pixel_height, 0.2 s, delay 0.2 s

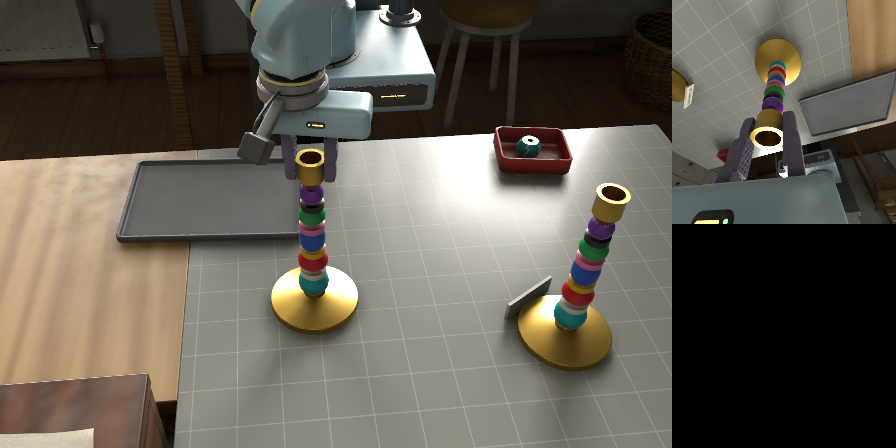R -40 443 581, 0 100 -1, -99 1 11, 30. Camera 656, 0 67 74, 100 0 0

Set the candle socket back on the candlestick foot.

R295168210501500500514
